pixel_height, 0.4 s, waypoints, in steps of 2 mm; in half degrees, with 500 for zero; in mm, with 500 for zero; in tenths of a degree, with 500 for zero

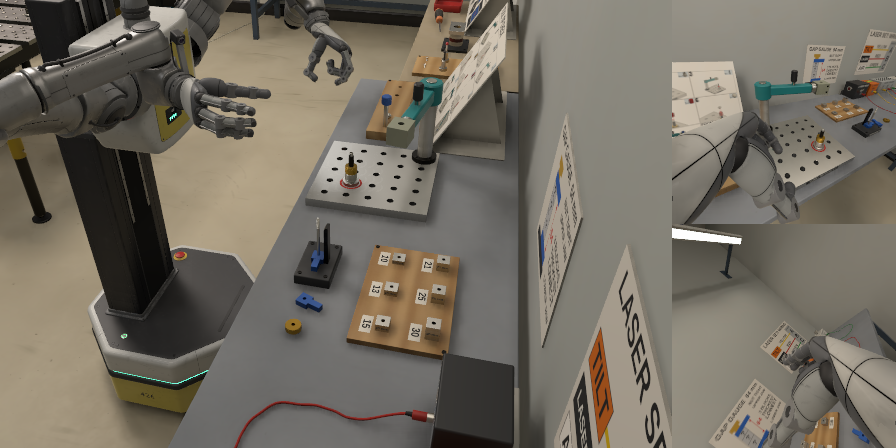R -133 433 918, 99 3 -11, -11 -8 -99, 104, tips 9 -10 133, 25 112 135, 7 113 135, -11 113 131. L -25 598 1380, -23 81 -55, -92 0 38, 28, tips 15 -20 122, 17 -82 123, 7 -47 80, -11 -44 71. Base. Camera 1621, 0 60 80, 100 0 0

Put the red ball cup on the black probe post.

R256101594500500500500 L325081512500500500500t500500500m500500500r500500499 B476500500
